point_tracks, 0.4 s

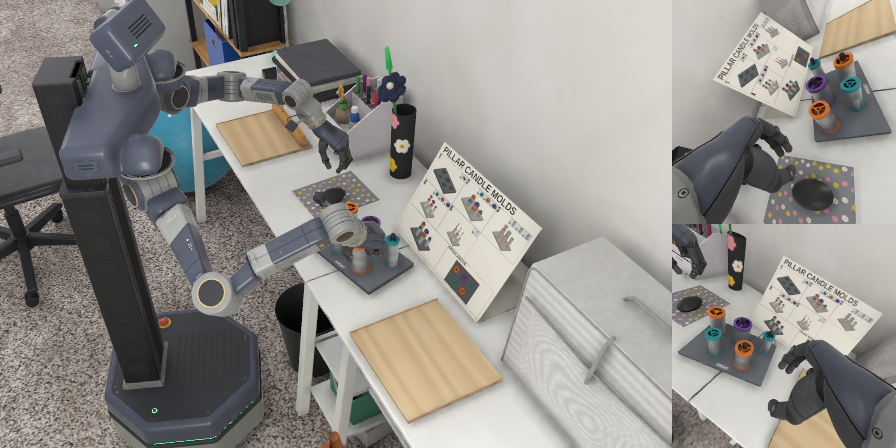R 59 68 1649, -14 60 78, 80 -39 45, 48, tips 15 15 124, 24 78 125, 7 79 126, -10 40 66, -22 40 59. L -6 -169 1986, 2 76 65, -91 -25 32, 19, tips 15 -31 124, 23 -64 125, 6 -65 125, -10 -40 65, -21 -39 59. Base. Camera 1323, -1 -76 -65
0: (368.1, 221.2, 1.555)
1: (348.2, 256.8, 1.634)
2: (370.1, 245.4, 1.664)
3: (0.015, 0.015, 0.124)
4: (0.024, 0.078, 0.125)
5: (0.007, 0.079, 0.126)
6: (-0.010, 0.040, 0.066)
7: (-0.022, 0.040, 0.059)
10: (332.1, 130.9, 1.908)
11: (327.0, 164.1, 1.992)
12: (339.1, 167.0, 1.980)
13: (0.015, -0.031, 0.124)
14: (0.023, -0.064, 0.125)
15: (0.006, -0.065, 0.125)
16: (-0.010, -0.040, 0.065)
17: (-0.021, -0.039, 0.059)
base: (0.000, 0.000, 0.000)

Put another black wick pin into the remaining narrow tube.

0: (368.1, 221.3, 1.555)
1: (348.2, 256.9, 1.634)
2: (370.1, 245.5, 1.664)
3: (0.015, 0.016, 0.124)
4: (0.024, 0.077, 0.125)
5: (0.007, 0.079, 0.125)
6: (-0.010, 0.040, 0.065)
7: (-0.021, 0.040, 0.059)
10: (321.0, 112.7, 1.977)
11: (315.5, 145.9, 2.059)
12: (328.6, 147.9, 2.050)
13: (0.015, -0.028, 0.124)
14: (0.024, -0.065, 0.125)
15: (0.006, -0.065, 0.126)
16: (-0.010, -0.040, 0.067)
17: (-0.021, -0.039, 0.060)
